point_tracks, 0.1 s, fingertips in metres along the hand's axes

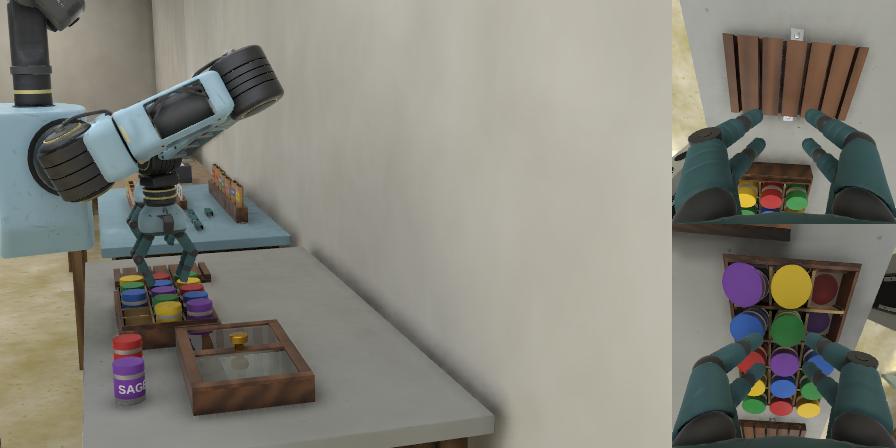R -314 92 1606, 2 97 23, -94 10 -33, 43, tips 19 -29 131, 19 30 131, -19 29 131, -19 -29 131. L -400 32 1932, 2 98 19, 94 -8 33, 43, tips 19 29 131, 19 -30 131, -19 -29 131, -19 29 131. Base. Camera 502, -1 -98 -19
0: (160.2, 209.5, 1.578)
1: (181.7, 271.1, 1.616)
2: (147.5, 275.1, 1.596)
3 thumb: (0.019, -0.029, 0.131)
4 index: (0.019, 0.030, 0.131)
5 middle: (-0.019, 0.029, 0.131)
6 ring: (-0.019, -0.029, 0.131)
10: (151.7, 184.0, 1.909)
11: (168.9, 236.4, 1.943)
12: (140.4, 238.8, 1.922)
13 thumb: (0.019, 0.029, 0.131)
14 index: (0.019, -0.030, 0.131)
15 middle: (-0.019, -0.029, 0.131)
16 ring: (-0.019, 0.029, 0.131)
base: (0.000, 0.000, 0.000)

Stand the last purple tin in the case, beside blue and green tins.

0: (183.7, 214.1, 1.530)
1: (204.9, 277.8, 1.567)
2: (170.2, 282.2, 1.544)
10: (151.8, 184.0, 1.909)
11: (168.9, 236.3, 1.942)
12: (140.4, 238.7, 1.922)
